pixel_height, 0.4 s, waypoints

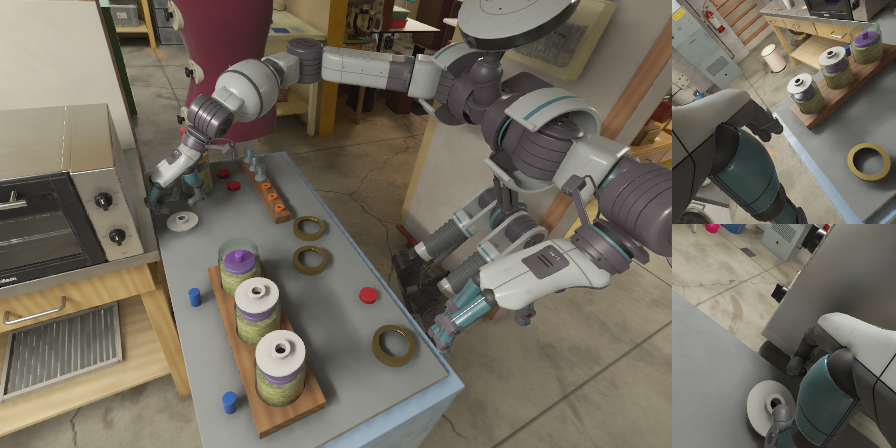R -340 605 722, 0 100 -1, -81 -1 -59, 26, tips 24 26 133, 25 91 135, 9 54 93. L 264 419 296, 0 100 0, 96 -1 27, 119, tips 22 14 152, 30 -130 154, 6 -130 154. Camera 673, 7 64 76, 99 -11 0

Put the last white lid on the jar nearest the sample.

R178208059500501500499t500500500i500500500m500500500 L483324253
